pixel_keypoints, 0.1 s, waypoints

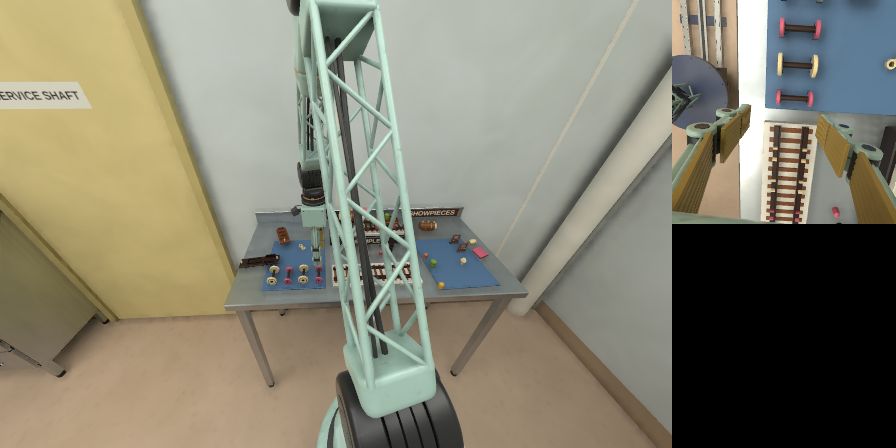R -70 116 919, 2 83 56, 2 -56 83, 93. Base. Camera 1691, 0 -82 -57

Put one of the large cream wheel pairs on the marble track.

R474506510474556511477529510 B500500500
